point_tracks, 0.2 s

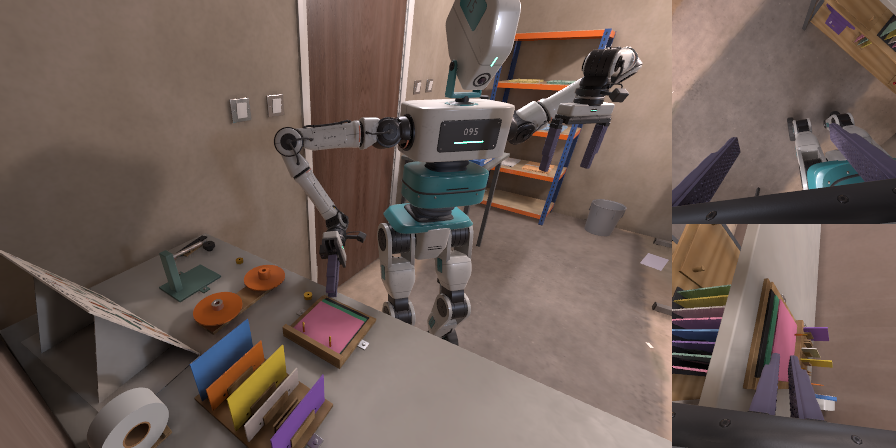R -12 186 870, -6 74 -67, -23 -66 -71, 13. L 655 -168 890, 0 88 47, -98 9 -17, 128. Base. Camera 623, 0 -88 -47
0: (333.3, 254.9, 0.950)
1: (331.9, 292.6, 0.882)
2: (329.1, 286.5, 0.858)
10: (579.9, 120.6, 0.833)
11: (542.0, 165.8, 0.877)
12: (586.3, 162.6, 0.902)
base: (0.000, 0.000, 0.000)

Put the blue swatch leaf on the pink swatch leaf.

0: (334.2, 249.6, 0.946)
1: (332.4, 287.2, 0.878)
2: (329.2, 281.0, 0.854)
10: (579.9, 120.6, 0.833)
11: (542.0, 165.8, 0.877)
12: (586.4, 162.6, 0.902)
